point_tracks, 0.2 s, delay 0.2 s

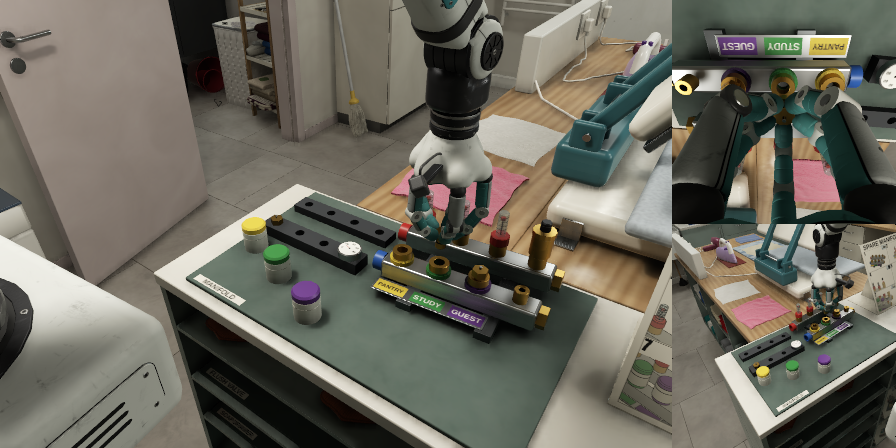R 150 7 699, 3 83 56, -6 -56 83, 16, tips 0 -15 145, 14 -5 145, 9 13 145, -10 13 146, -15 -5 145. Base. Camera 538, -3 -83 -56
0: (450.0, 150.6, 0.632)
1: (444.7, 235.3, 0.685)
2: (438.6, 221.0, 0.714)
3: (0.000, -0.015, 0.145)
4: (0.014, -0.005, 0.145)
5: (0.009, 0.013, 0.145)
6: (-0.010, 0.013, 0.146)
7: (-0.015, -0.005, 0.145)
base: (0.000, 0.000, 0.000)

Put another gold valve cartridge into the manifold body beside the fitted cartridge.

0: (448.4, 165.3, 0.642)
1: (441.9, 244.4, 0.701)
2: (438.5, 235.9, 0.718)
3: (0.000, 0.000, 0.136)
4: (-0.006, 0.002, 0.131)
5: (-0.007, -0.003, 0.130)
6: (0.005, -0.007, 0.130)
7: (0.007, 0.004, 0.130)
